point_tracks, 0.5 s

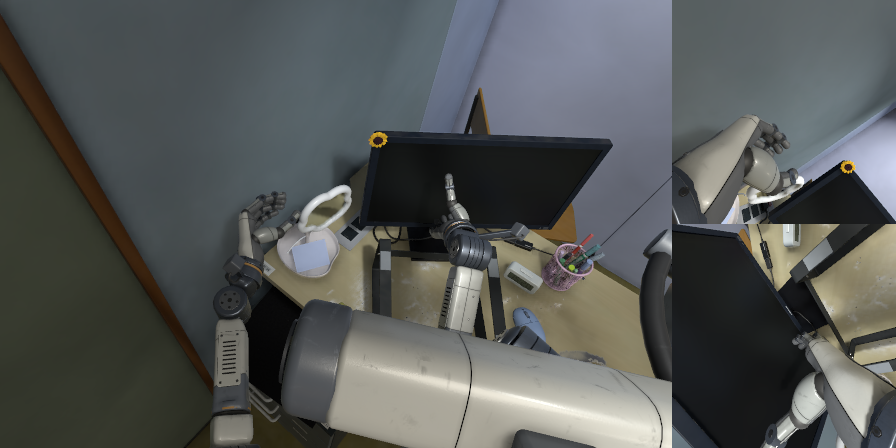R 246 -65 975, -16 -84 52, 21 48 85, 96, tips 15 -36 106, 21 130 107, 4 131 108, -13 131 104, -31 125 83. L -96 -33 864, 76 -50 41, 64 68 -36, 32, tips 15 -23 124, 21 -70 126, 4 -70 125, -12 -70 122, -27 -73 109. Camera 1038, 6 -58 -81
0: (462.5, 240.1, 0.913)
1: (445.8, 178.6, 0.926)
2: (445.8, 206.9, 1.024)
3: (0.015, -0.036, 0.106)
4: (0.021, 0.130, 0.107)
5: (0.004, 0.131, 0.108)
6: (-0.013, 0.131, 0.104)
7: (-0.031, 0.125, 0.083)
10: (234.0, 237.6, 0.815)
11: (294.2, 214.8, 0.855)
12: (278.3, 197.4, 0.873)
13: (0.015, -0.023, 0.124)
14: (0.021, -0.070, 0.126)
15: (0.004, -0.070, 0.125)
16: (-0.012, -0.070, 0.122)
17: (-0.027, -0.073, 0.109)

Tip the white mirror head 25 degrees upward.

0: (455.9, 252.0, 0.951)
1: (440.0, 192.9, 0.964)
2: (440.5, 218.8, 1.063)
6: (-0.013, 0.131, 0.105)
10: (237.5, 250.9, 0.854)
11: (294.8, 228.5, 0.894)
12: (279.7, 211.6, 0.913)
14: (0.021, -0.069, 0.125)
15: (0.004, -0.069, 0.125)
